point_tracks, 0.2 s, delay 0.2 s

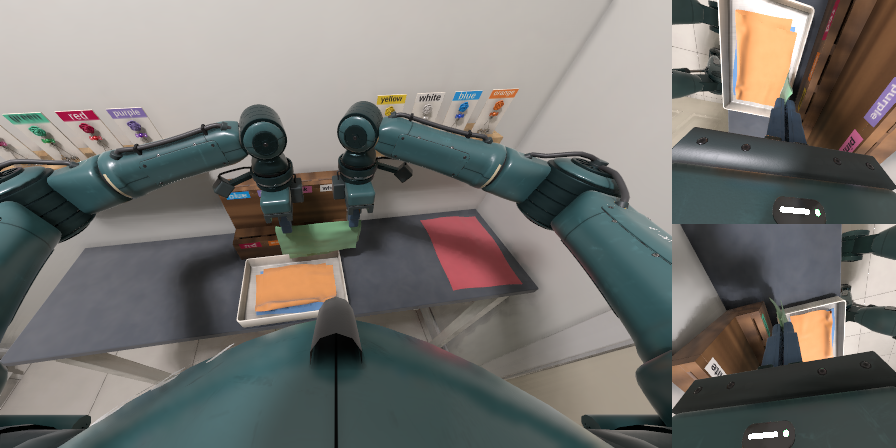R 38 -9 502, 0 68 74, 12 73 -67, 3. L -106 4 484, 0 66 75, -15 -74 65, 2. Base. Head 0 48. Camera 544, 0 -67 -74
0: (355.7, 174.2, 0.414)
1: (351.2, 215.4, 0.510)
2: (353.0, 222.7, 0.494)
10: (274.3, 180.3, 0.394)
11: (285.7, 221.2, 0.491)
12: (285.7, 228.8, 0.477)
base: (0.000, 0.000, 0.000)
head: (0.000, 0.836)

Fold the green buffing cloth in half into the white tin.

0: (329.6, 176.2, 0.412)
1: (330.0, 217.6, 0.507)
2: (331.0, 224.1, 0.494)
10: (246.8, 182.6, 0.392)
11: (263.5, 223.6, 0.489)
12: (262.9, 230.6, 0.476)
head: (-0.001, 0.833)
